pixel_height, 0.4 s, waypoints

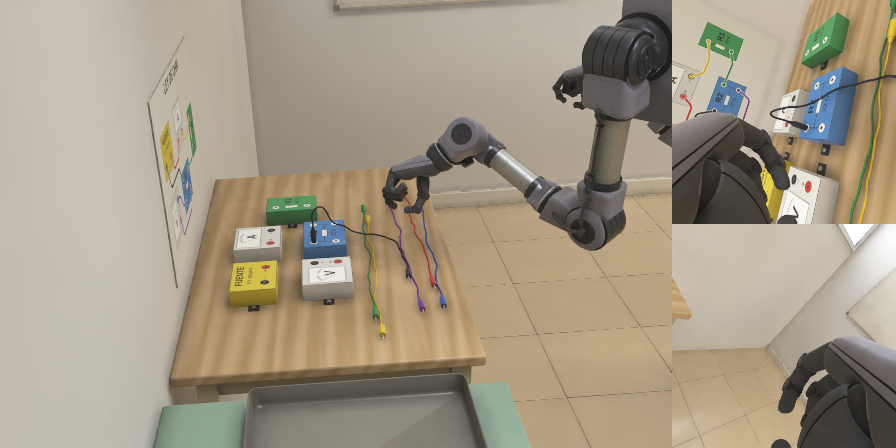R 584 708 2183, -8 98 20, -56 -21 80, 11, tips 16 28 108, 23 65 109, 5 44 74, -11 40 66, -27 38 59. L 93 767 1686, -34 88 -33, 83 12 -54, 10, tips 16 -29 108, 22 -64 110, 5 -44 74, -11 -40 66, -27 -38 60. Base. Camera 918, -2 42 91, 100 6 0

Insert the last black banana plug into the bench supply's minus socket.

R569104210500500500500t500499500i501500500m500500500r500500500l500500499 L402229107495451504501t500500499i500501500m500500500r500500500l500500500 B500500500
